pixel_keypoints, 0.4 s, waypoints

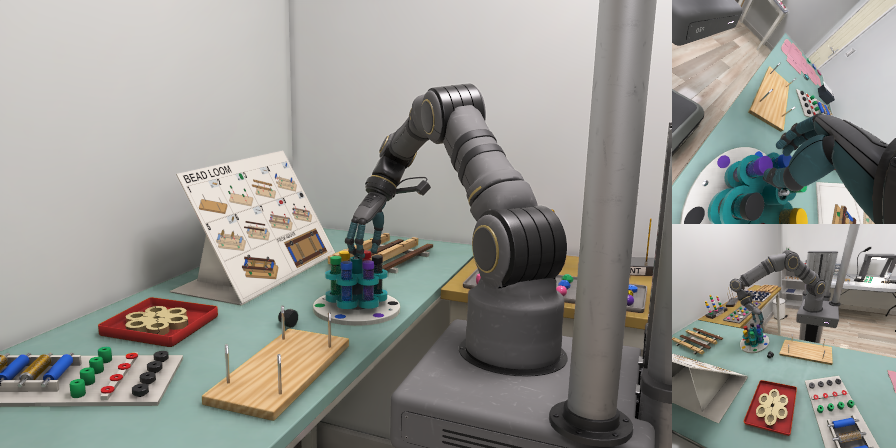R 62 53 1328, 0 97 25, -70 18 -69, 30, tips 13 18 105, 18 60 105, 3 60 105. Base. Camera 501, -1 -97 -23

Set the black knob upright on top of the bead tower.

R504464462503540484481552474t500493500i499508500m500508500 B500500500
